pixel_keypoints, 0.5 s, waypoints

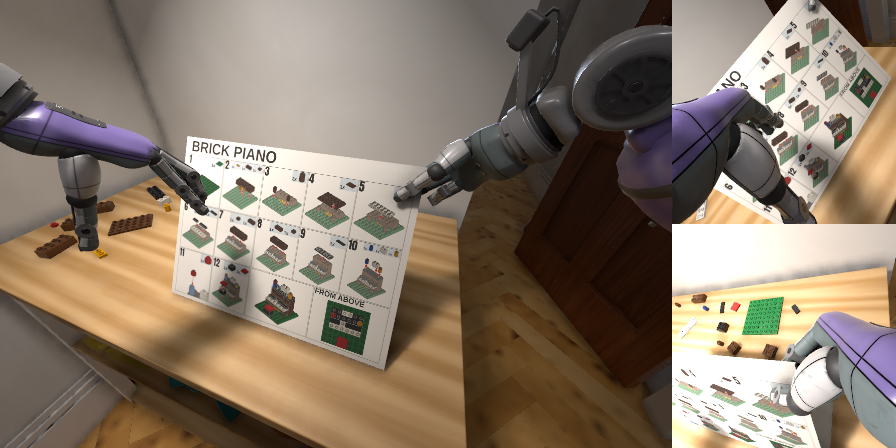R 95 -42 355, -82 51 26, 25 -9 96, 0, tips 16 37 124, 24 51 126, 7 50 125, -10 43 55. L -228 -3 307, 0 82 57, -76 37 -54, 96, tips 15 12 123, 21 -106 124, 4 -106 125, -13 -107 122. Base. Head 4 35. Camera 398, 0 -82 -57

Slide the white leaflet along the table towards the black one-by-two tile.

R783395394684476392676476411t501512496i497494497m498494497r500500500 L261338498254524498364471499 B500500500
